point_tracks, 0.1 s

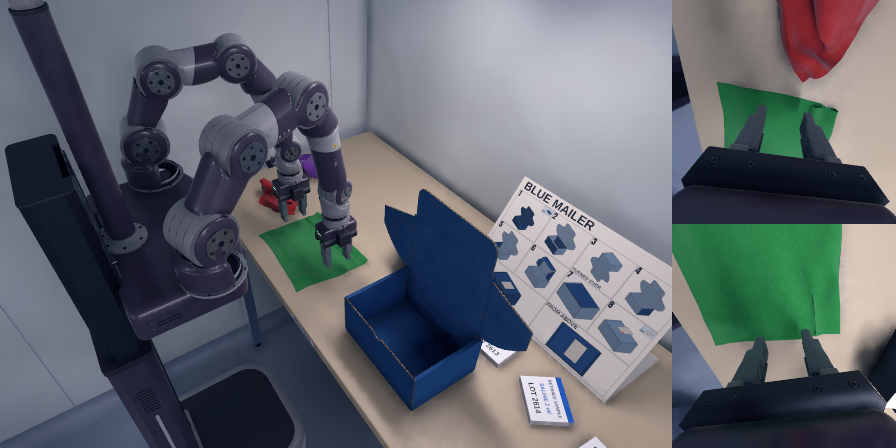R 2 88 1272, 2 76 65, 86 -35 38, 48. L -123 -31 1413, 1 76 65, 86 -34 38, 48. Base. Camera 951, -3 -75 -66
0: (334.9, 221.8, 1.193)
1: (324.5, 261.7, 1.259)
2: (346.9, 251.9, 1.284)
10: (289.5, 178.5, 1.334)
11: (303.0, 208.5, 1.425)
12: (281.9, 216.3, 1.400)
base: (0.000, 0.000, 0.000)

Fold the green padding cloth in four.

0: (335.3, 226.2, 1.205)
1: (325.3, 265.2, 1.271)
2: (347.7, 255.5, 1.296)
10: (289.4, 183.4, 1.346)
11: (303.3, 212.7, 1.436)
12: (282.3, 220.6, 1.412)
